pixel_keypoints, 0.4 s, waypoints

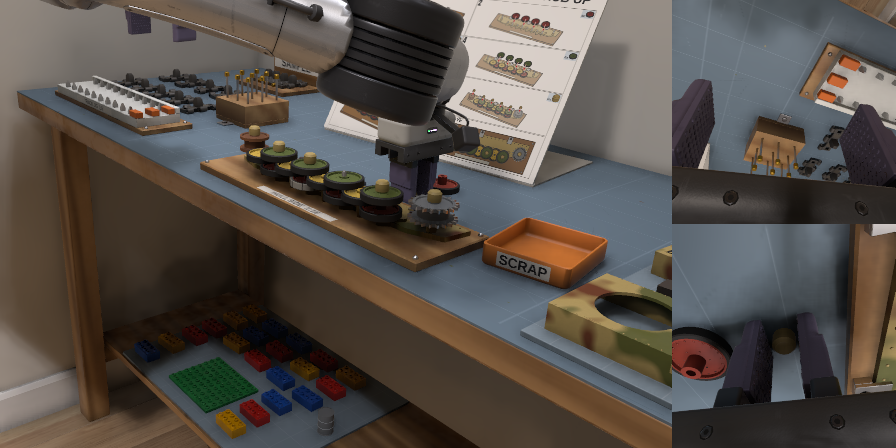R 101 -46 973, -4 93 36, -76 21 -61, 22. L -266 -297 1112, -4 93 37, -79 -26 56, 94. Base. Camera 323, 4 -93 -37

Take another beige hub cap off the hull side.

R582307497587436500562445496 L322111500 B500500500
